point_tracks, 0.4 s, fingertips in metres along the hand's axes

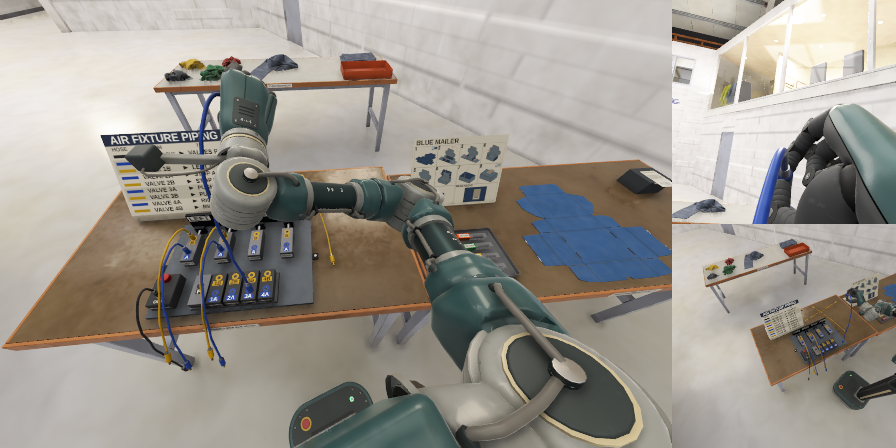R -178 -218 392, -39 -45 80, 28 -89 -37, 1, tips 20 36 105, 18 59 108, 7 43 65, -10 41 59, -20 37 55. Base. Head -23 50. Camera 1562, 0 -63 -77
0: (236.1, 99.0, 0.296)
1: (232.7, 104.8, 0.396)
2: (234.0, 92.0, 0.388)
3 thumb: (0.020, 0.036, 0.105)
4 index: (0.018, 0.059, 0.108)
5 middle: (0.007, 0.043, 0.065)
6 ring: (-0.010, 0.041, 0.059)
7 little: (-0.020, 0.037, 0.055)
base: (0.000, 0.000, 0.000)
head: (-0.398, 0.880)

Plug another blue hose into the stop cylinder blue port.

0: (236.3, 98.8, 0.296)
1: (232.8, 104.5, 0.396)
2: (234.1, 92.1, 0.389)
3 thumb: (0.021, 0.057, 0.090)
4 index: (0.023, 0.037, 0.092)
5 middle: (0.007, 0.043, 0.066)
6 ring: (-0.010, 0.040, 0.058)
7 little: (-0.019, 0.037, 0.056)
head: (-0.397, 0.878)
